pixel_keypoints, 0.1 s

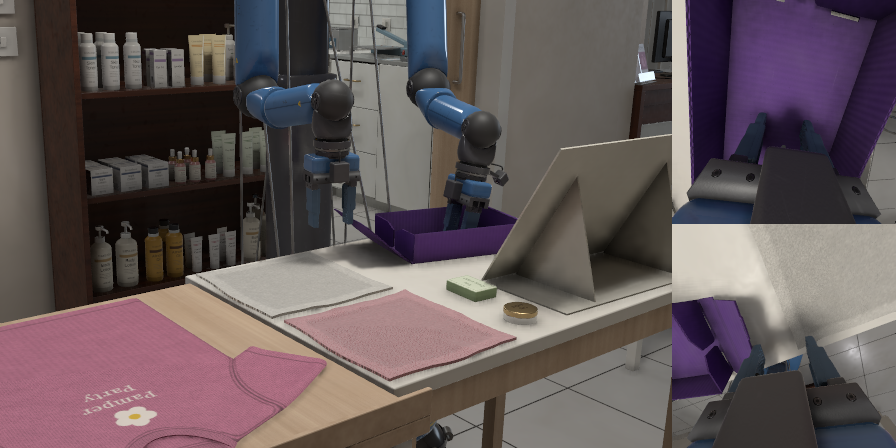R -10 -10 1619, -2 97 26, -91 9 -40, 60. L 248 27 1748, -19 97 18, -41 -24 88, 49. Base. Camera 1272, 2 -97 -26

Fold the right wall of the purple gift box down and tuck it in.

R500391500519482501478487499 L632437501609515503630530500
